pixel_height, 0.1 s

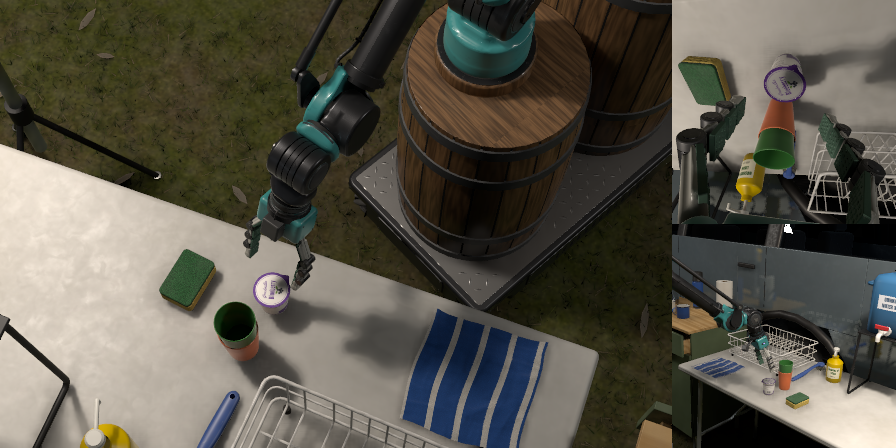R -149 1743 685, -21 94 -27, 79 0 -61, 86. Camera 1891, -2 92 40, 100 3 0

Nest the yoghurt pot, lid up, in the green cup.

R276266129501501500500
